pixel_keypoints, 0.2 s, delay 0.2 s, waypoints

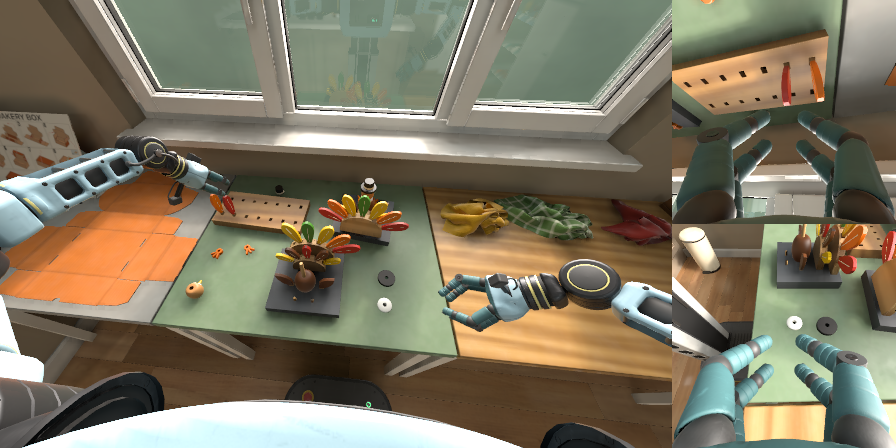R 255 178 497, -72 36 59, 11 -79 61, 23, tips 19 -20 131, 19 20 131, -19 20 131, -19 -20 131. L -364 -116 689, 21 16 96, -93 -28 25, 28, tips 19 22 131, 19 -22 131, -19 -22 131, -19 22 131. Base. Camera 634, 0 -63 -78

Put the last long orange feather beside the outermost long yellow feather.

R677604501615635496611602504t500500500i500502500m500500500r500500500 L346420551368441540380442552t500499500i500501500m500500500r500500500 B500500500
